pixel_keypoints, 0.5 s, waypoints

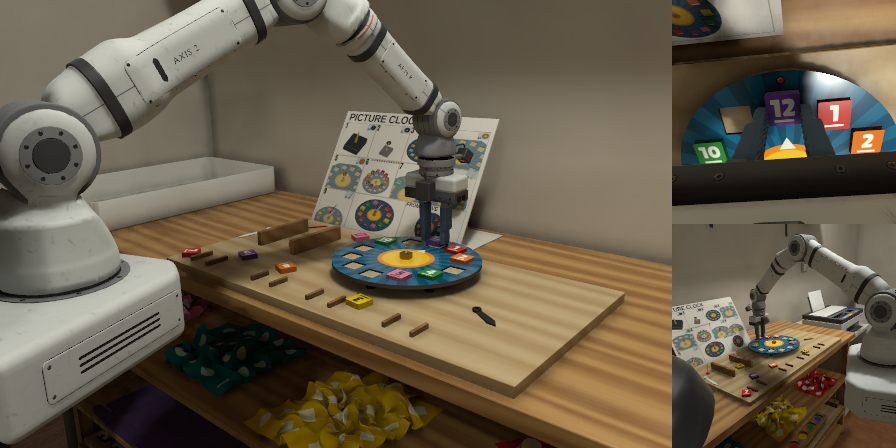R 190 22 1151, 3 96 27, 73 16 -66, 31. Base. Camera 1201, -3 -96 -27

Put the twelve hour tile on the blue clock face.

R598436503589523501607529506 B500500500
